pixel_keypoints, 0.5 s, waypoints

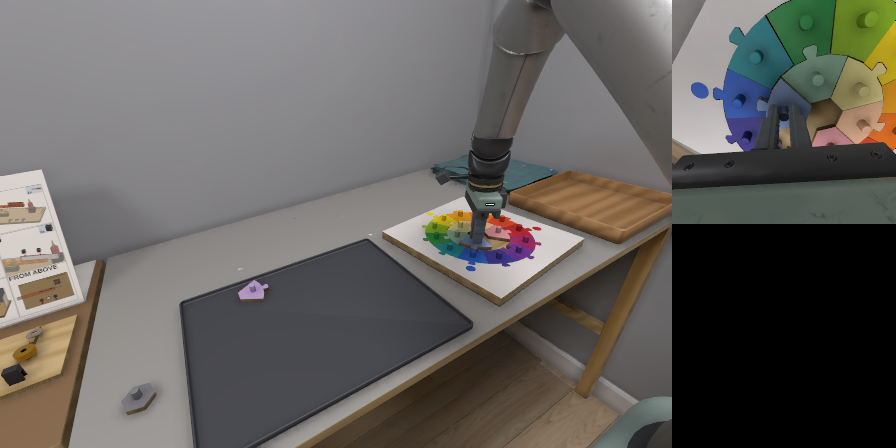R 325 28 730, 7 88 47, 15 -48 87, 11. Base. Camera 437, -7 -88 -47

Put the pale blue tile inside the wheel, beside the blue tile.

R645450506639525512637519499
